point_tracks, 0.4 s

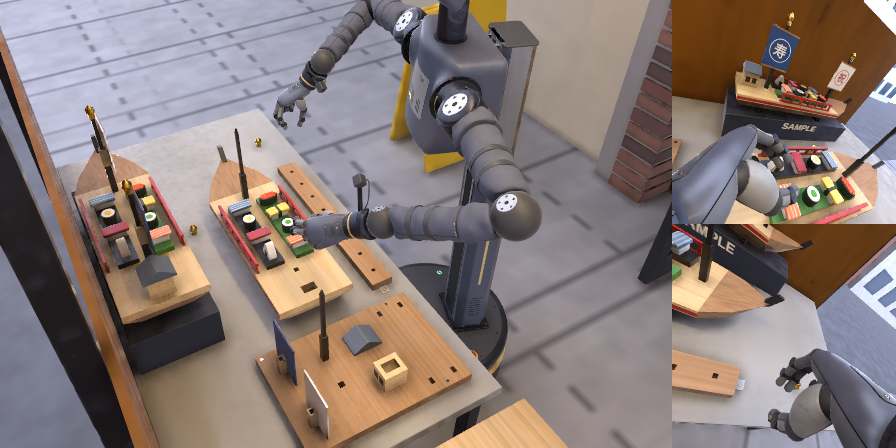R -138 -315 1980, 1 74 67, -99 11 -10, 30, tips 15 24 124, 24 69 125, 6 70 125, -10 40 66, -21 39 60. L -71 -10 1524, -40 -13 91, 88 -32 34, 28, tips 15 -25 124, 24 -68 125, 6 -69 125, -10 -40 66, -22 -39 59. Base. Camera 1205, -1 -74 -67
0: (288.8, 88.7, 1.899)
1: (299.2, 121.8, 1.982)
2: (283.1, 123.3, 1.977)
3: (0.015, 0.024, 0.124)
4: (0.024, 0.069, 0.125)
5: (0.006, 0.070, 0.125)
6: (-0.010, 0.040, 0.066)
7: (-0.021, 0.039, 0.060)
10: (324.9, 225.7, 1.415)
11: (314.7, 215.7, 1.532)
12: (296.7, 222.1, 1.516)
13: (0.015, -0.025, 0.124)
14: (0.024, -0.068, 0.125)
15: (0.006, -0.069, 0.125)
16: (-0.010, -0.040, 0.066)
17: (-0.022, -0.039, 0.059)
base: (0.000, 0.000, 0.000)

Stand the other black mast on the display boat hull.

0: (288.7, 88.7, 1.899)
1: (299.1, 121.9, 1.982)
2: (283.0, 123.4, 1.977)
4: (0.024, 0.070, 0.125)
6: (-0.011, 0.040, 0.066)
10: (339.7, 238.4, 1.393)
11: (327.8, 227.5, 1.510)
12: (309.9, 234.1, 1.493)
16: (-0.010, -0.041, 0.066)
17: (-0.021, -0.039, 0.059)
